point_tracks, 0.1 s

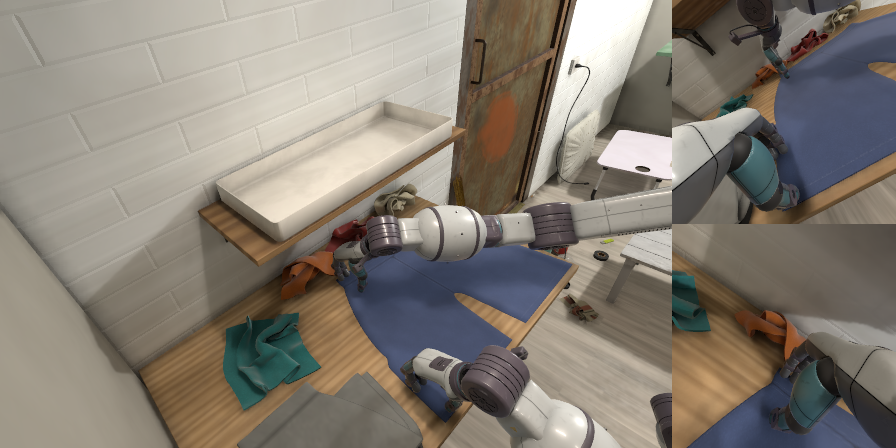R 47 169 1113, 10 79 61, -68 -39 62, 54, tips 22 21 153, 30 96 155, 6 95 154. L 217 370 820, 11 78 61, 68 39 -62, 55, tips 21 -20 153, 30 -95 155, 6 -96 154. Base. Camera 844, -11 -78 -61
0: (347.3, 249.7, 1.040)
1: (359.6, 285.7, 1.090)
2: (341.9, 273.6, 1.136)
3: (0.022, 0.021, 0.153)
4: (0.030, 0.096, 0.155)
5: (0.006, 0.095, 0.154)
10: (437.1, 361.0, 0.747)
11: (448.6, 403.2, 0.797)
12: (419.8, 380.2, 0.843)
13: (0.021, -0.020, 0.153)
14: (0.030, -0.095, 0.155)
15: (0.006, -0.096, 0.154)
base: (0.000, 0.000, 0.000)

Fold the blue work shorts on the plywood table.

0: (347.1, 250.4, 1.041)
1: (359.5, 286.3, 1.092)
2: (341.8, 274.2, 1.138)
3: (0.022, 0.020, 0.153)
4: (0.030, 0.095, 0.155)
5: (0.006, 0.096, 0.154)
10: (437.1, 361.9, 0.749)
11: (448.5, 403.9, 0.799)
12: (419.8, 381.0, 0.845)
13: (0.022, -0.020, 0.153)
14: (0.030, -0.095, 0.154)
